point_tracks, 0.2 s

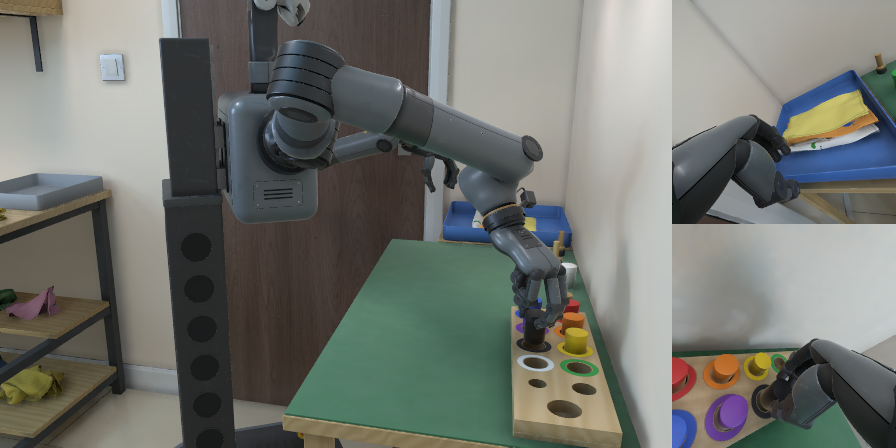R 305 137 945, 1 97 25, 47 22 -86, 26, tips 17 25 123, 26 69 125, 6 67 124, -14 43 56. L 292 -108 1711, 17 94 29, -96 23 -17, 37, tips 17 -20 124, 26 -73 125, 6 -73 125, -15 -73 121. Base. Camera 1220, -1 -97 -26
0: (540.1, 237.1, 0.914)
1: (523.7, 307.4, 0.965)
2: (546.0, 317.7, 0.925)
3: (0.017, 0.025, 0.123)
4: (0.026, 0.069, 0.125)
5: (0.006, 0.067, 0.124)
6: (-0.014, 0.043, 0.056)
10: (435.3, 141.6, 1.675)
11: (431.0, 186.3, 1.706)
12: (450.0, 181.9, 1.715)
13: (0.017, -0.020, 0.124)
14: (0.026, -0.073, 0.125)
15: (0.006, -0.073, 0.125)
16: (-0.015, -0.073, 0.121)
base: (0.000, 0.000, 0.000)

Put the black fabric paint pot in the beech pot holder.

0: (538.8, 237.9, 0.917)
1: (527.2, 310.0, 0.960)
2: (542.4, 316.7, 0.933)
3: (0.018, 0.035, 0.121)
4: (0.026, 0.063, 0.124)
5: (0.006, 0.063, 0.123)
6: (-0.013, 0.042, 0.057)
10: (435.2, 141.6, 1.675)
11: (430.9, 186.2, 1.706)
12: (450.0, 181.8, 1.715)
15: (0.006, -0.074, 0.125)
